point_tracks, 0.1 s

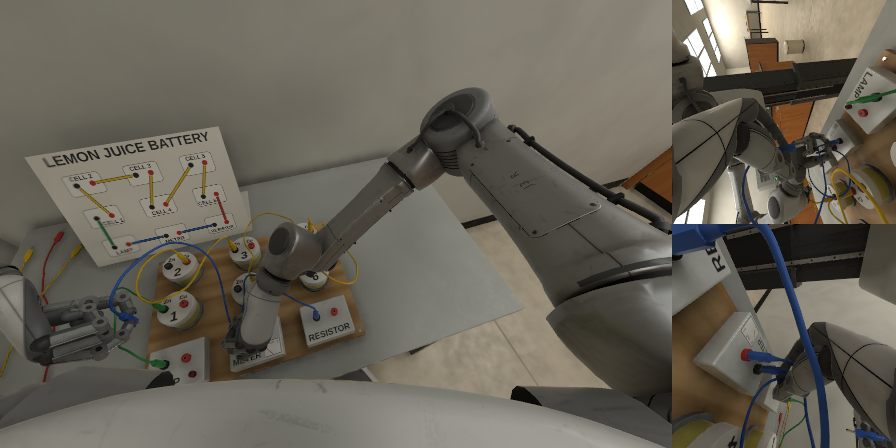R -206 229 487, -74 47 48, 12 80 -59, 0, tips 18 42 121, 20 57 123, 7 47 70, -11 44 63. L -314 146 377, 75 4 66, -42 -73 53, 0, tips 18 -38 122, 19 -60 123, 7 -48 68, -11 -46 61. Base. Camera 619, 0 -59 -81
0: (269.4, 320.8, 0.430)
1: (233.4, 331.8, 0.493)
2: (232.1, 342.5, 0.481)
3: (0.018, 0.042, 0.121)
4: (0.020, 0.057, 0.123)
5: (0.007, 0.047, 0.070)
6: (-0.011, 0.044, 0.063)
10: (6.2, 337.3, 0.298)
11: (133.3, 310.8, 0.382)
12: (133.0, 322.9, 0.371)
13: (0.018, -0.038, 0.122)
14: (0.019, -0.060, 0.123)
15: (0.007, -0.048, 0.068)
16: (-0.011, -0.046, 0.061)
base: (0.000, 0.000, 0.000)

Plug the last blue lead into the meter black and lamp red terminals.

0: (270.8, 321.9, 0.440)
1: (235.8, 332.5, 0.504)
2: (234.6, 343.2, 0.492)
3: (0.019, 0.052, 0.118)
4: (0.021, 0.047, 0.118)
5: (0.007, 0.047, 0.069)
6: (-0.011, 0.045, 0.061)
10: (6.5, 336.5, 0.298)
11: (133.3, 310.2, 0.383)
12: (133.0, 322.4, 0.372)
13: (0.019, -0.050, 0.118)
14: (0.021, -0.048, 0.117)
16: (-0.011, -0.045, 0.061)
